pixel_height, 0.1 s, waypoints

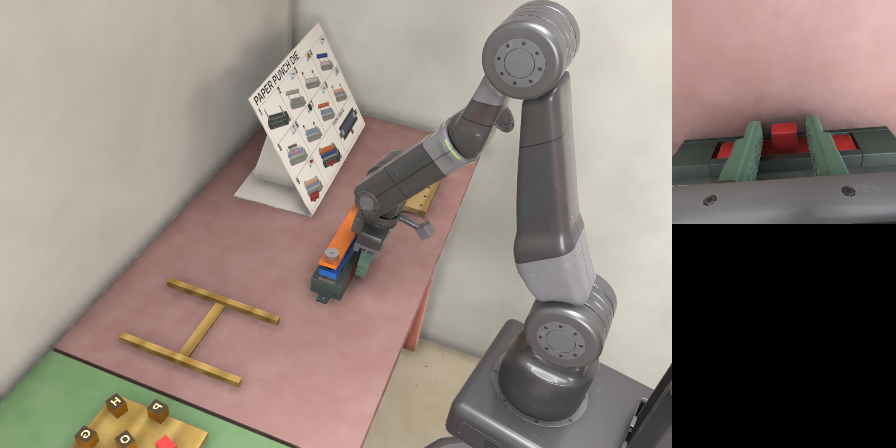R 121 886 926, -13 99 5, -36 0 -93, 38. Base. Camera 908, 5 65 76, 100 -7 0

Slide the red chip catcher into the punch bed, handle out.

R366262024500500500500 B500500500
